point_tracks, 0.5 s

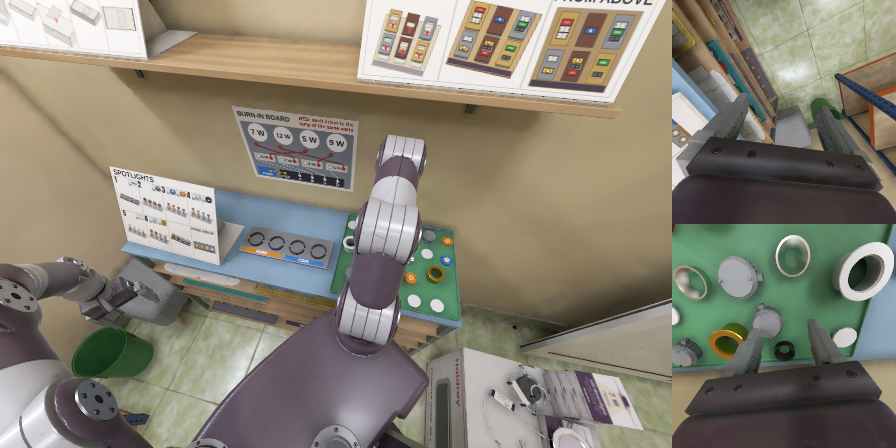R 169 25 913, 0 61 79, -99 -10 7, 64. L -569 244 670, 0 61 80, -74 54 -41, 94. Base. Head -42 53. Camera 812, 0 -60 -80
0: (384.0, 209.2, 0.818)
1: (389.7, 230.7, 0.910)
2: (367.9, 228.5, 0.916)
10: (101.0, 293.4, 0.575)
11: (111.7, 323.2, 0.647)
12: (155.4, 295.7, 0.693)
base: (0.000, 0.000, 0.000)
head: (-0.738, 0.921)

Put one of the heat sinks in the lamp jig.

0: (390.9, 210.1, 0.814)
1: (394.9, 235.4, 0.896)
2: (375.3, 225.4, 0.924)
10: (101.0, 293.4, 0.575)
11: (111.7, 323.2, 0.647)
12: (155.4, 295.7, 0.694)
head: (-0.735, 0.920)
